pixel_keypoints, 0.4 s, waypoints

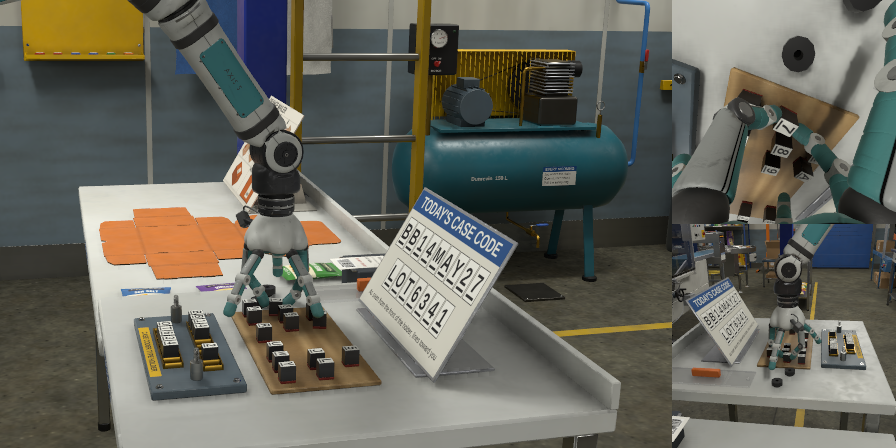R -100 126 1671, -2 97 25, 96 9 -27, 86, tips 0 -18 146, 111 -36 130, 8 15 147, -69 95 129, -111 -36 130. Base. Camera 563, 2 -97 -25

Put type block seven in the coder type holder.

R439496498413597497465606499t500505498i501499499m497491496r500500500l499499499
